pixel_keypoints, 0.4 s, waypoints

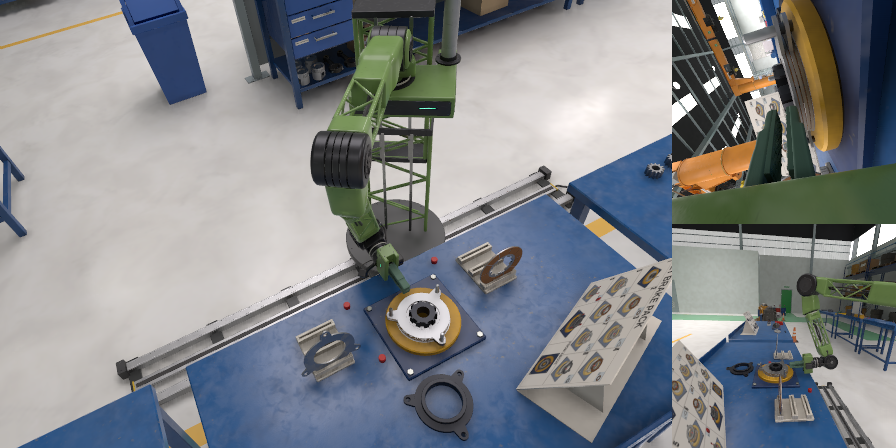R 206 194 1347, 46 69 -56, 6 60 80, 8. Base. Camera 1212, -10 -67 -74

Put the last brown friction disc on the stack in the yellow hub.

R558528438588577463584579479 B500500500
